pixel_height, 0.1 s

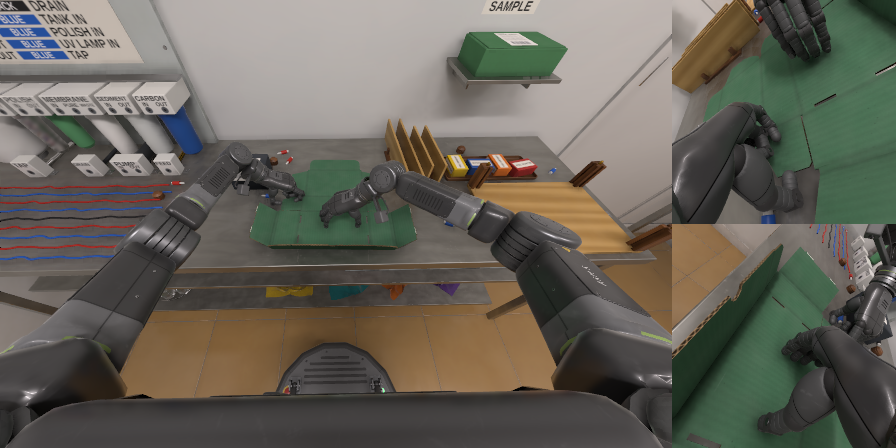R 18 558 414, -1 100 7, -100 -1 3, 82, tips 15 -2 124, 21 95 126, 4 94 125, -12 96 121, -27 97 106. L -161 578 515, 6 100 1, -98 6 -17, 24, tips 17 -19 106, 17 -72 107, 6 -43 75, -10 -40 66, -22 -39 60. Base. Head -1 51. Camera 575, 0 80 60, 100 0 0

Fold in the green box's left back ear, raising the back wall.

R341227000499500499485t503516501i500500499m501499500r500500500l500500500 L290203000500500500501t501500500i499497501m500500500r500500501l500500501 B500500500
